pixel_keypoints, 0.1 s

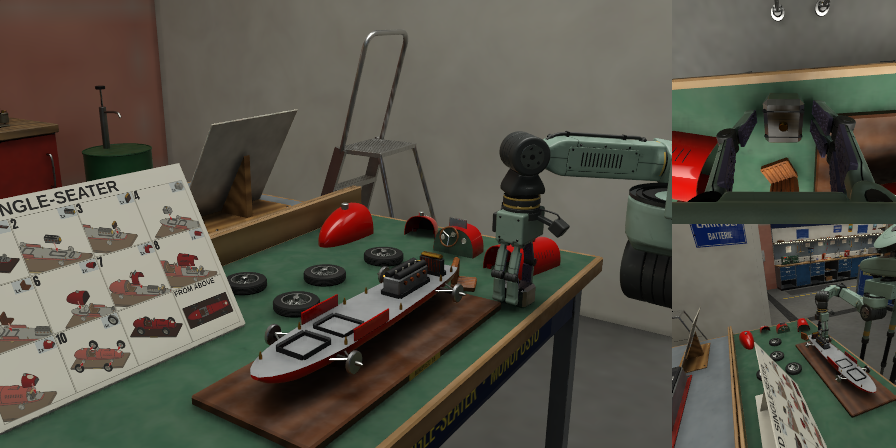R 327 114 1263, 2 96 29, -66 23 -71, 70. Base. Camera 508, -1 -96 -29

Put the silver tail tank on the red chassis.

R682498500685586490671598511 B500500500
